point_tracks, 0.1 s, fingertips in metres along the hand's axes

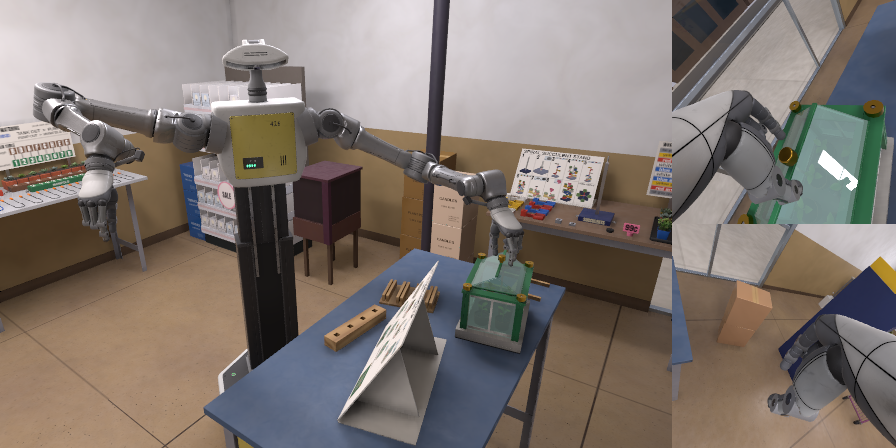R -551 18 1095, 2 93 37, 10 36 -93, 21, tips 14 24 134, 17 77 136, 7 47 80, -11 43 71. L 510 100 1380, 3 94 35, -33 -32 89, 39, tips 12 -13 134, 16 -89 135, 7 -47 80, -11 -44 71. Base. Camera 851, -2 -93 -37
0: (97.8, 183.0, 1.051)
1: (111.4, 227.4, 1.114)
2: (105.1, 233.9, 1.076)
3 thumb: (0.014, 0.024, 0.134)
4 index: (0.017, 0.077, 0.136)
5 middle: (0.007, 0.047, 0.080)
6 ring: (-0.011, 0.043, 0.071)
10: (505.5, 218.7, 1.338)
11: (495.3, 252.0, 1.406)
12: (508.0, 259.4, 1.353)
13 thumb: (0.012, -0.013, 0.134)
14 index: (0.016, -0.089, 0.135)
15 middle: (0.007, -0.047, 0.080)
16 ring: (-0.011, -0.044, 0.071)
base: (0.000, 0.000, 0.000)

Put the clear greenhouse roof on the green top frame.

0: (97.8, 183.0, 1.051)
1: (111.3, 227.4, 1.114)
2: (105.1, 233.8, 1.076)
4 index: (0.016, 0.077, 0.135)
10: (506.2, 212.1, 1.330)
11: (496.0, 245.8, 1.398)
12: (508.8, 253.1, 1.345)
13 thumb: (0.013, -0.012, 0.134)
14 index: (0.017, -0.089, 0.135)
16 ring: (-0.011, -0.044, 0.070)
